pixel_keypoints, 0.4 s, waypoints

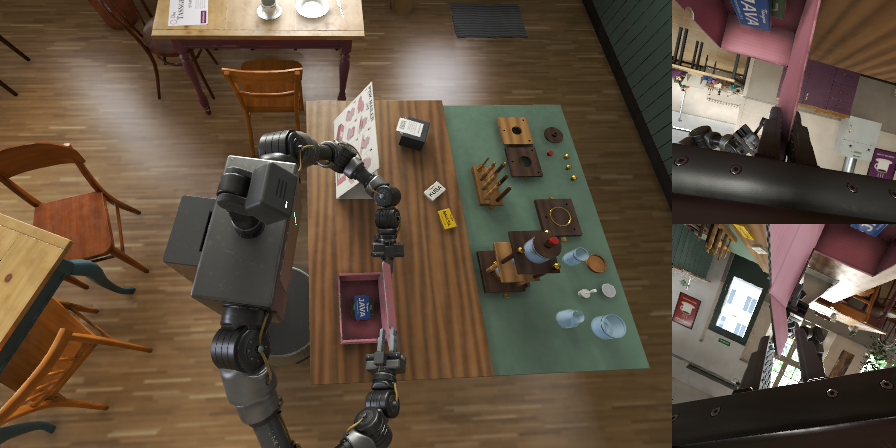R 162 339 1149, 16 -77 62, -83 24 51, 26. L 182 188 1311, 0 100 3, 100 0 8, 8. Base. Camera 2249, 4 -38 -92

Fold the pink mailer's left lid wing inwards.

R570741483577679496553681483 L550527500552577500547577500 B500500499
